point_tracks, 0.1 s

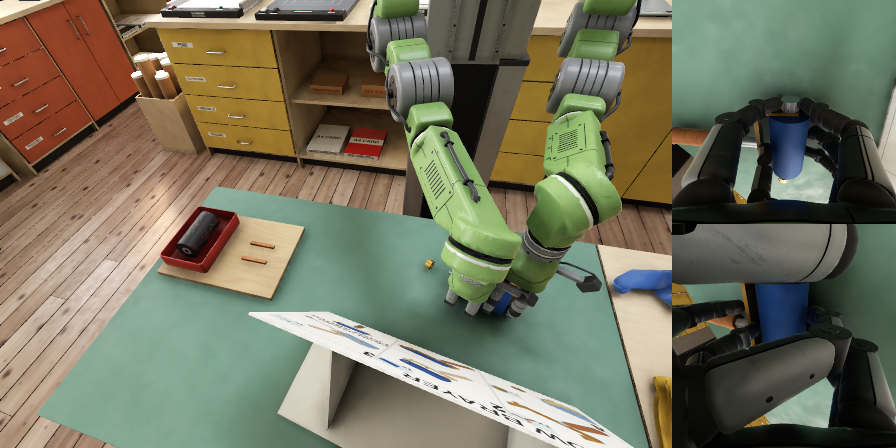R 264 116 644, 34 35 88, -54 83 -12, 50, tips 18 -33 146, 18 33 146, -18 33 146, -18 -33 147. L 314 133 620, 4 66 75, -64 59 -48, 19, tips 19 24 147, 18 -11 147, -18 -51 146, -18 41 146. Base. Camera 603, -8 -68 -73
0: (475.5, 270.0, 0.539)
1: (482.7, 268.4, 0.649)
2: (464.6, 299.9, 0.640)
3: (0.018, -0.033, 0.146)
4: (0.018, 0.033, 0.146)
5: (-0.018, 0.033, 0.146)
6: (-0.018, -0.033, 0.147)
10: (532.6, 257.6, 0.530)
11: (502.0, 303.0, 0.611)
12: (510.4, 288.2, 0.630)
13: (0.019, 0.024, 0.147)
14: (0.018, -0.011, 0.147)
15: (-0.018, -0.051, 0.146)
16: (-0.018, 0.041, 0.146)
base: (0.000, 0.000, 0.000)

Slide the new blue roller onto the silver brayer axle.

0: (476.3, 270.4, 0.539)
1: (483.2, 268.1, 0.649)
2: (464.6, 300.2, 0.640)
3: (0.018, -0.034, 0.146)
4: (0.018, 0.034, 0.147)
6: (-0.018, -0.034, 0.147)
10: (531.6, 257.0, 0.531)
11: (501.6, 302.1, 0.612)
12: (509.6, 288.3, 0.630)
13: (0.019, 0.023, 0.147)
14: (0.018, -0.009, 0.146)
15: (-0.018, -0.045, 0.147)
16: (-0.018, 0.036, 0.147)
